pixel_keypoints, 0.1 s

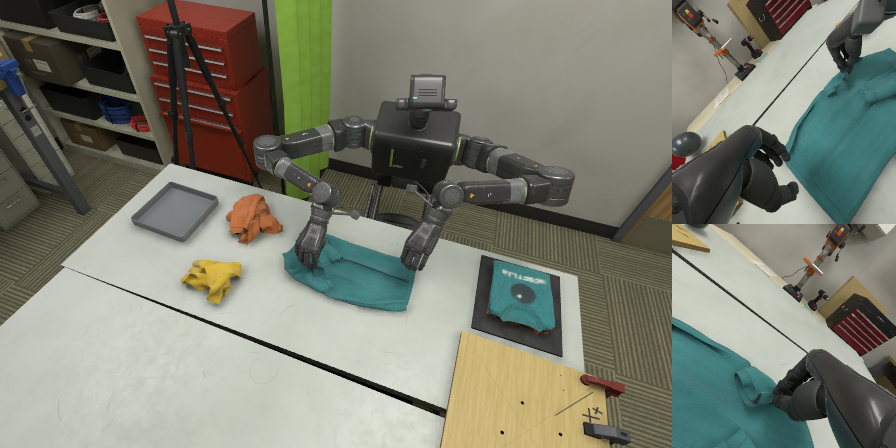R -69 126 1201, -9 79 61, -37 54 -76, 0, tips 15 39 125, 22 50 126, 5 50 125, -12 47 122, -28 49 109. L 225 101 1152, -2 68 73, 64 -55 54, 30, tips 15 -24 124, 21 -69 125, 4 -69 125, -13 -70 122, -28 -72 109. Base. Camera 1026, 2 -68 -73

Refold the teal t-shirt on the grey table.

R481505508479547507476553507t504534483i497481491m500491495r500501500l500500500 L581509500579541502568558498t500500500i500500500m500500500r500500500l500500500 B500500500
